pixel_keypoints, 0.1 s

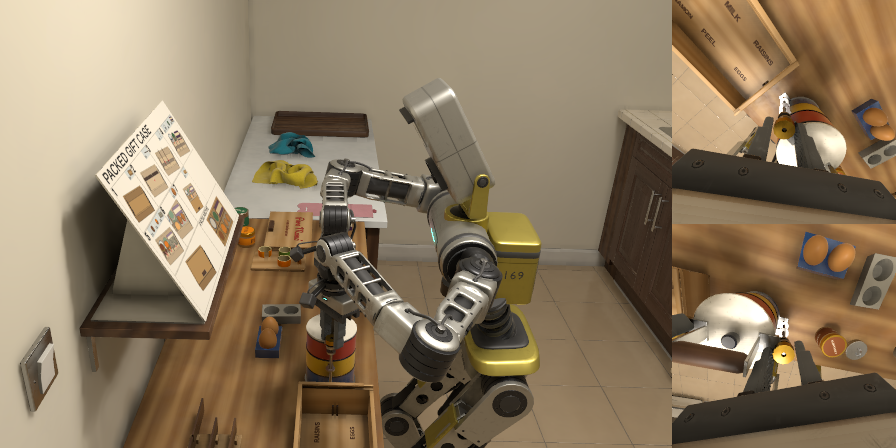R -8 178 1512, -3 90 43, -44 -40 80, 30. L -8 239 1386, -3 90 43, -64 -35 69, 30. Base. Camera 981, 3 -90 -43

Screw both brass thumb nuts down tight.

R497546500502622502489608498 L497595500486662497505675503 B500500500
